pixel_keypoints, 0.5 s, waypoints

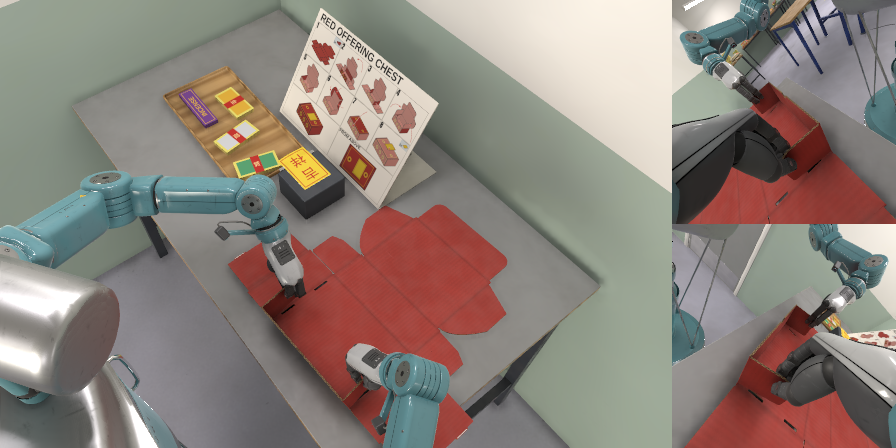R 52 293 1119, 1 56 83, -66 -62 43, 0, tips 15 39 124, 22 52 125, 4 53 124. L -99 135 1227, 1 56 83, -58 -67 46, 0, tips 15 -39 123, 20 -52 125, 5 -51 124. Base. Camera 1173, -1 -56 -83

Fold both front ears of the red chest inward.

R513679515516720515507713512t504517493i498490495m500494497 L453576487457612489458625488t502484493i500510496m500506497 B500500500
